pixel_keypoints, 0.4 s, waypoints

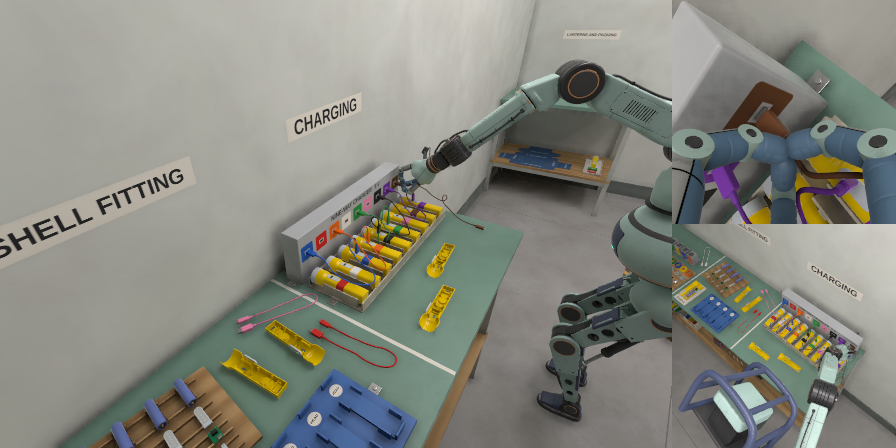R 246 -145 1298, -51 33 80, 67 73 12, 0, tips 0 -5 131, 8 5 133, -8 5 134. Base. Camera 679, -4 -85 -53

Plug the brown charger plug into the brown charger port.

R587417503562436503566442503t500508494i485491487m516492487 B500500500
